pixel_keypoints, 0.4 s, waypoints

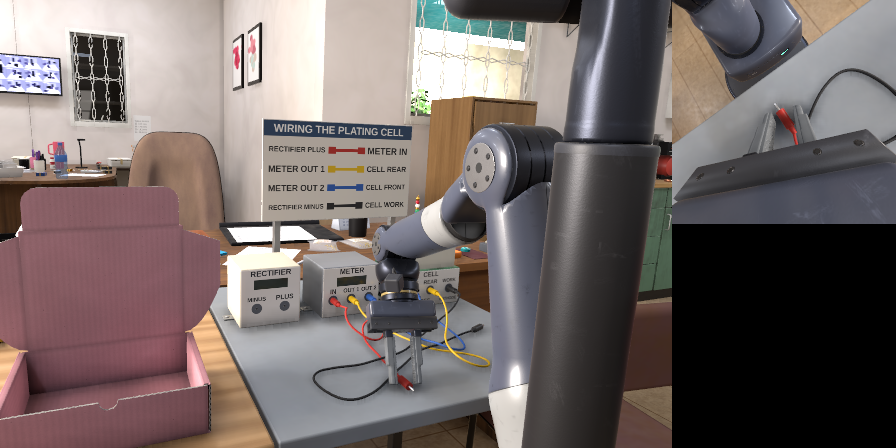R 112 247 793, 3 94 -34, -100 0 -9, 28. Base. Camera 396, 3 -98 -18

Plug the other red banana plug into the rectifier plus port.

R559617507577725506551726507 B500500500
